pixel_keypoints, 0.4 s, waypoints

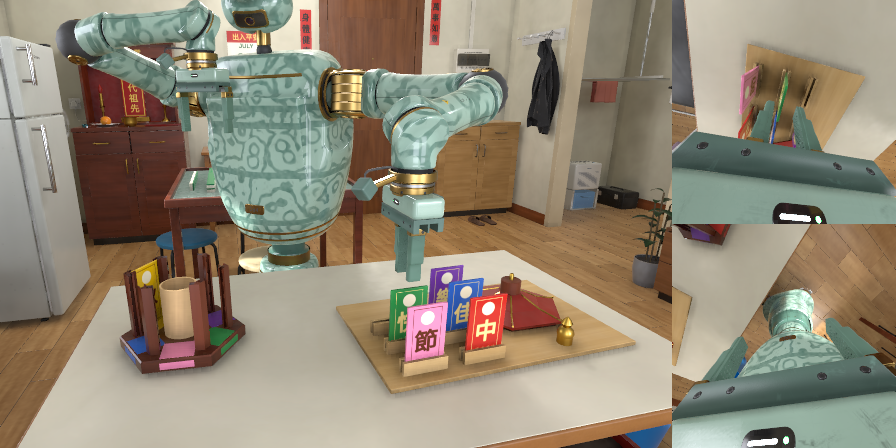R -286 -215 991, 1 96 28, -89 -12 43, 110. L 109 68 684, -1 96 28, -30 -27 92, 28. Base. Camera 403, 0 -96 -28

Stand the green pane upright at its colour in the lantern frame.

R366268500 L575497519564599517578618518 B500500500
